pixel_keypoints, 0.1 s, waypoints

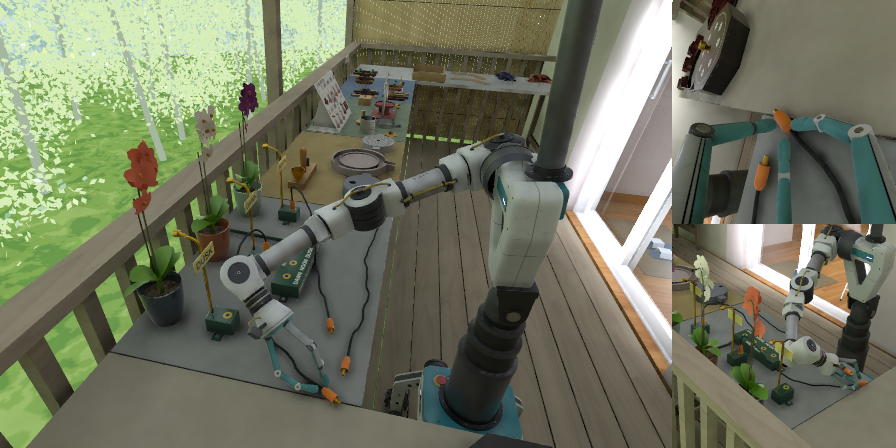R -33 339 822, 62 78 -9, -49 48 73, 21, tips 0 -17 199, 14 8 198, -14 8 199. Base. Camera 757, 4 -84 -54

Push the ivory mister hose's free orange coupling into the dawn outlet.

R450673508487738511479742505t500501500i499499500m502499501 B500500500
